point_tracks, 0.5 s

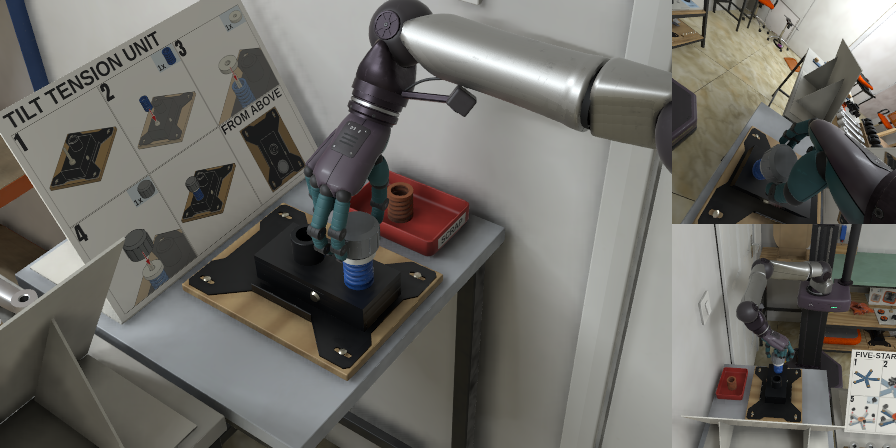R 24 8 1061, 6 76 64, -65 52 -55, 61, tips 16 9 124, 24 85 126, 6 85 126, -10 40 66, -21 39 59. Camera 819, -6 -77 -64
0: (350.3, 147.2, 0.984)
1: (376.7, 212.7, 1.083)
2: (332.9, 248.2, 1.039)
3: (0.016, 0.009, 0.124)
4: (0.024, 0.085, 0.126)
5: (0.006, 0.085, 0.126)
6: (-0.010, 0.040, 0.066)
7: (-0.021, 0.039, 0.059)

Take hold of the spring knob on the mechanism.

0: (349.7, 147.1, 0.985)
1: (374.7, 222.8, 1.070)
2: (335.0, 237.5, 1.054)
3: (0.016, 0.025, 0.123)
4: (0.023, 0.075, 0.125)
5: (0.006, 0.073, 0.124)
6: (-0.010, 0.040, 0.064)
7: (-0.021, 0.040, 0.057)
